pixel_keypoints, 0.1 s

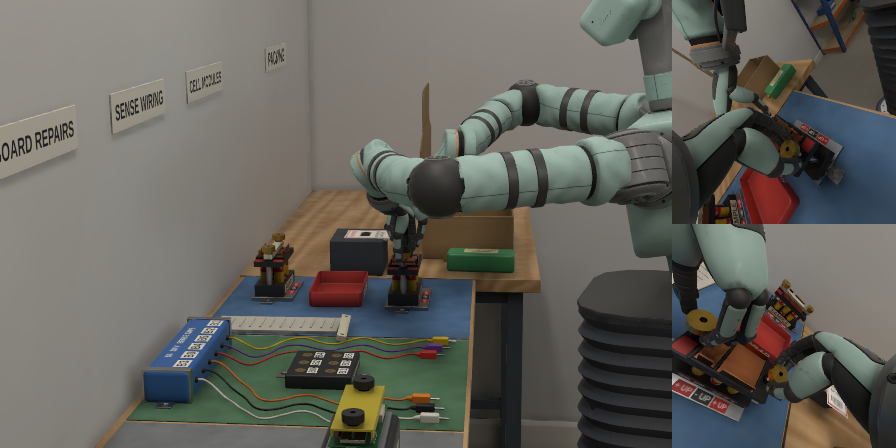R 137 32 2154, 2 98 20, -95 -4 30, 22, tips 13 22 104, 20 57 105, 6 57 105. L 122 53 2052, 2 98 21, -39 19 -90, 24, tips 13 -22 105, 20 -57 106, 5 -60 106. Base. Camera 588, -2 -98 -21

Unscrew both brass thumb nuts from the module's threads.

R569431500578523500560522500t500506499i499499500m500498500 L565446500561545503569539498t500492497i499504499m500507498
